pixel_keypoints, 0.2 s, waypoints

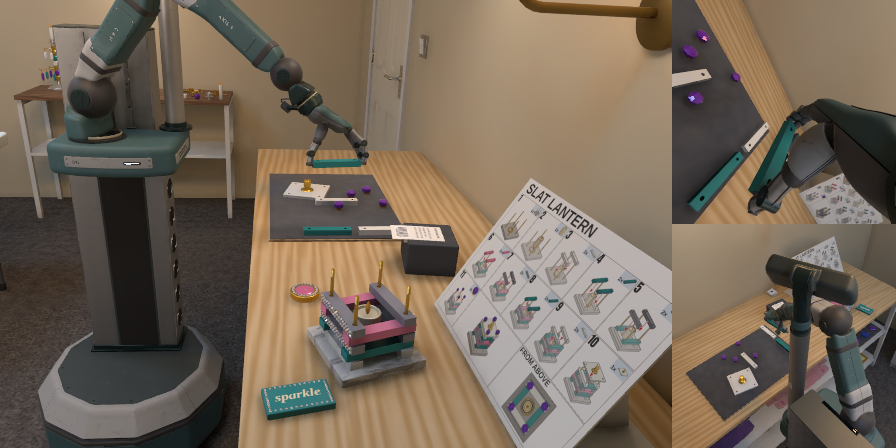R 3 -151 1283, 6 100 8, 97 -8 25, 96, tips 16 -21 119, 21 112 121, 4 110 123. Base. Camera 545, 5 -92 -39

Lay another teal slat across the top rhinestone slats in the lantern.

R497332500477408500523404500t500507502i500492503m500495501 B566500496
